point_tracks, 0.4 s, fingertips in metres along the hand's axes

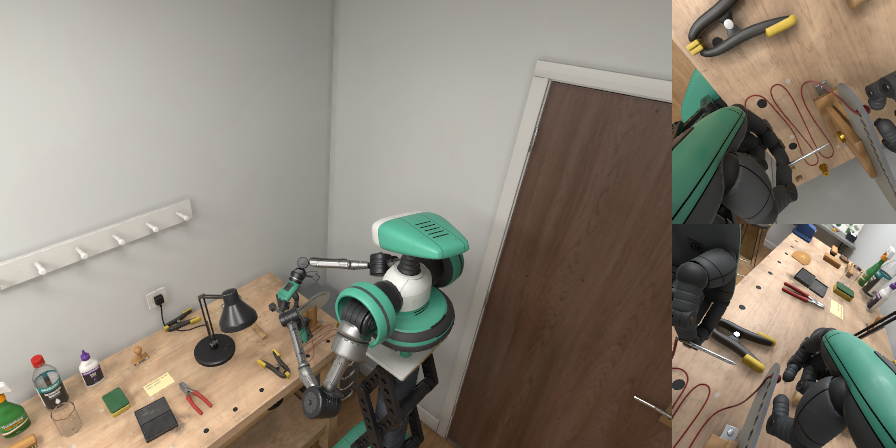R -196 380 1775, 3 94 35, -70 27 -66, 6, tips 18 31 107, 18 62 108, 6 43 74, -10 41 66, -21 39 59. L -111 414 1715, 51 -7 86, 30 -92 -25, 0, tips 17 -39 106, 19 -51 108, 7 -45 63, -10 -42 56, -22 -42 51. Base. Camera 1406, 3 -85 -52
0: (286.7, 287.8, 1.733)
1: (291.2, 311.5, 1.783)
2: (286.4, 314.0, 1.766)
3 thumb: (0.018, 0.031, 0.107)
4 index: (0.018, 0.062, 0.108)
5 middle: (0.006, 0.043, 0.074)
6 ring: (-0.010, 0.041, 0.066)
7 little: (-0.021, 0.039, 0.059)
10: (290.3, 332.9, 1.612)
11: (308.6, 322.1, 1.712)
12: (307.2, 326.3, 1.717)
13 thumb: (0.017, -0.039, 0.106)
14 index: (0.019, -0.051, 0.108)
15 middle: (0.007, -0.045, 0.063)
16 ring: (-0.010, -0.042, 0.056)
17 little: (-0.022, -0.042, 0.051)
base: (0.000, 0.000, 0.000)

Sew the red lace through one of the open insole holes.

0: (286.6, 287.6, 1.734)
1: (291.1, 311.3, 1.785)
2: (286.3, 313.9, 1.767)
6 ring: (-0.010, 0.041, 0.065)
10: (289.1, 331.9, 1.617)
11: (307.4, 321.2, 1.717)
12: (306.0, 325.4, 1.722)
13 thumb: (0.021, -0.054, 0.097)
14 index: (0.022, -0.036, 0.097)
16 ring: (-0.010, -0.043, 0.055)
17 little: (-0.021, -0.042, 0.051)
